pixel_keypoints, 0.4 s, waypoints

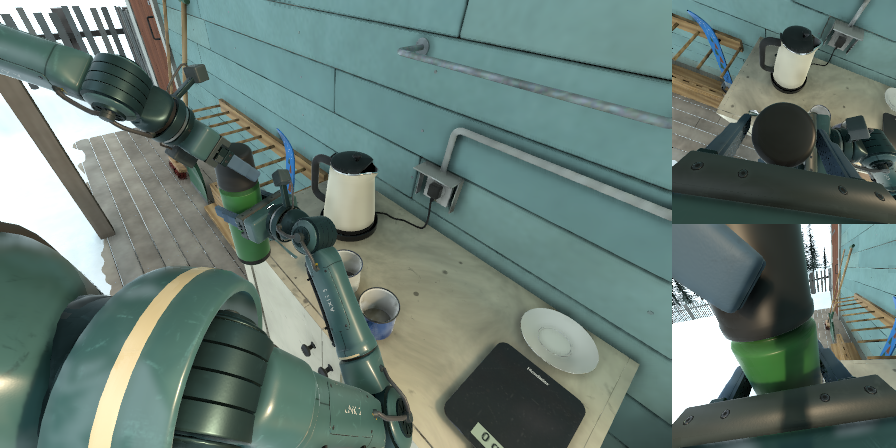R -203 -45 623, -80 -31 52, 60 -52 61, 72. L -183 -111 553, 41 27 87, 73 47 -49, 88. Camera 625, 2 -75 -66

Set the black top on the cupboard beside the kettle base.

R442492499385480504416452494 L344355500411419519389400483
